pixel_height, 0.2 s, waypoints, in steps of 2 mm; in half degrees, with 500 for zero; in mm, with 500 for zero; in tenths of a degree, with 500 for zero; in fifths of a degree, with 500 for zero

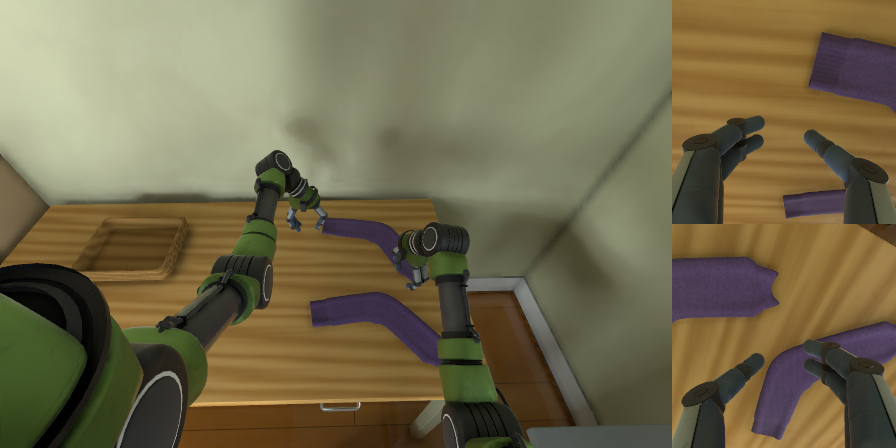R 192 726 482, 0 100 1, 50 1 -86, 42, tips 0 -30 146, 12 29 147, -12 29 146. L -89 727 667, 2 100 0, 100 -2 -3, 43, tips 0 31 145, 12 -29 146, -12 -30 147. Base. Head 21 47. Camera 1566, 0 73 68, 100 0 0

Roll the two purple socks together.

R405274420500500500501t500500500i500500500m500500500 L307224419500500500500t500500500i500500500m500500500 B534507483 E500501
